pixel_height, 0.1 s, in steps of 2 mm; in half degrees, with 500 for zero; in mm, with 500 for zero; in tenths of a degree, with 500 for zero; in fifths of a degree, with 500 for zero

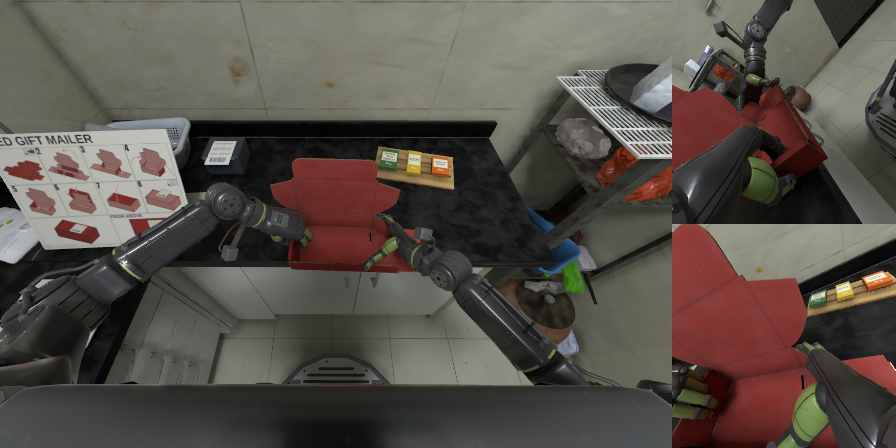R 76 569 343, -86 50 12, 20 12 97, 96, tips 15 -36 106, 21 130 107, 4 131 108, -12 131 104, -31 125 83. L -109 580 341, 4 98 17, -100 3 5, 10, tips 16 -35 123, 23 -60 124, 7 -60 124, -10 -43 58, -21 -40 53. Base. Head 0 55. Camera 1413, 0 82 57, 100 0 0

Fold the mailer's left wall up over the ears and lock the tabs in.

R364240421501500500500t496503502i500499501m500500500r500500500l500500501 L294242417500500499490t503471486i498513495m499512494r500500500l500499499 B500500500
